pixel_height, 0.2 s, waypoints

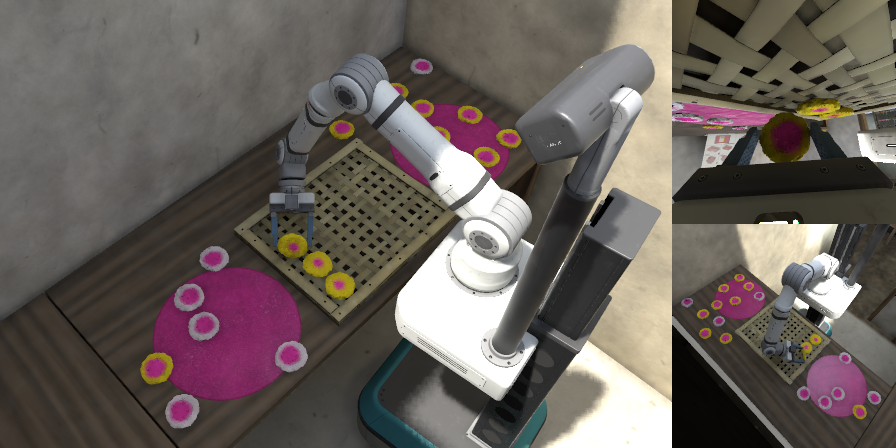R -101 1290 904, 1 53 -85, 100 1 2, 74. Base. Camera 1360, 0 80 60, 100 -1 0

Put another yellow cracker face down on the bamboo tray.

R291242057500500500498
